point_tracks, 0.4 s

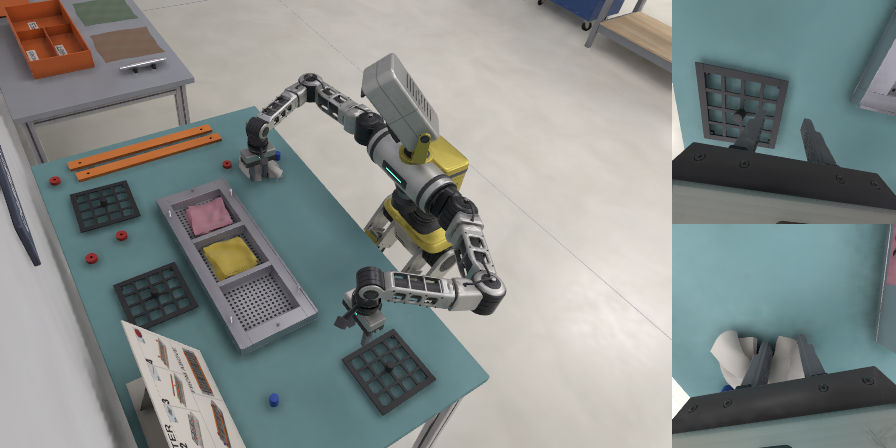R -276 -171 1841, -10 68 73, -84 34 -43, 36. L 57 276 1323, -10 68 73, -54 -65 54, 50. Base. Camera 1267, 9 -68 -73
0: (257.0, 148.4, 1.754)
1: (264.5, 172.6, 1.853)
2: (250.4, 177.3, 1.829)
10: (363.7, 304.2, 1.236)
11: (349.7, 320.6, 1.342)
12: (365.2, 341.4, 1.304)
base: (0.000, 0.000, 0.000)

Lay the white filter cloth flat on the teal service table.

0: (256.9, 149.5, 1.757)
1: (264.4, 173.6, 1.856)
2: (250.4, 178.4, 1.832)
